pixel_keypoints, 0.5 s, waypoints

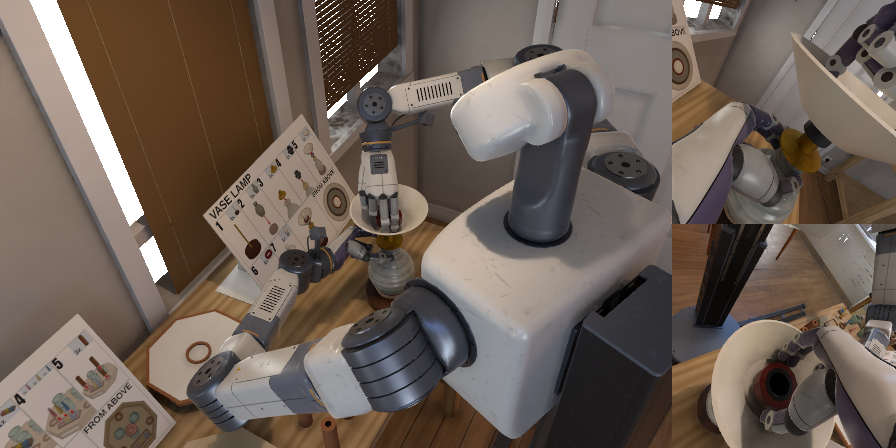R 107 -19 1211, 9 74 67, 0 67 -74, 62, tips 15 8 124, 23 85 125, 6 85 125, -10 40 66, -21 39 59. L 113 52 1278, 97 19 13, -3 68 -73, 36, tips 14 -20 124, 24 -69 126, 6 -73 126, -10 -43 56, -22 -42 51. Base. Camera 1066, -9 -73 -67

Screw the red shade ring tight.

R550416499551471493552499508t500513500i500488500m500488500r500500500l501500500 L497519500551544505550525496t503474493i499512497m499512497r500500500l501501500 B500500500
